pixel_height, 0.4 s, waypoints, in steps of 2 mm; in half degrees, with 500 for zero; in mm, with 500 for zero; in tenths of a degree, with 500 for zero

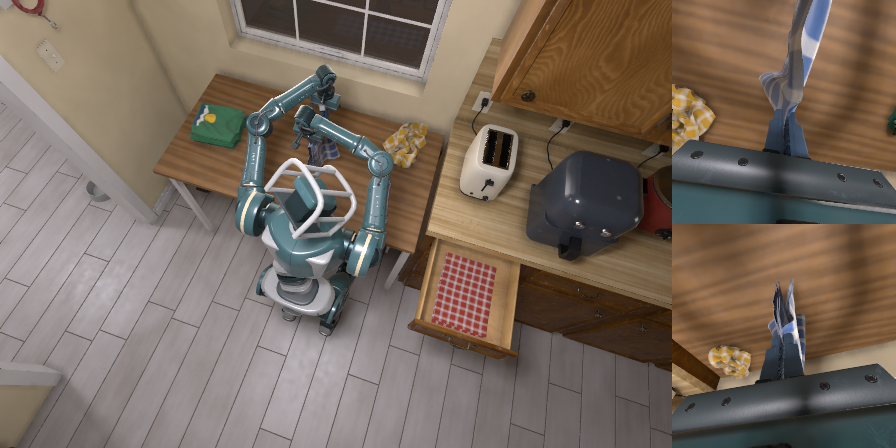R -68 1158 896, 8 96 25, -94 -1 35, 4. L -21 1169 1027, -2 100 -5, -93 0 36, 4. Base. Camera 2278, 2 91 42, 100 -2 0

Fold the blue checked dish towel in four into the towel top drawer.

R312147541499499501502 L324123536500499500499 B500500500
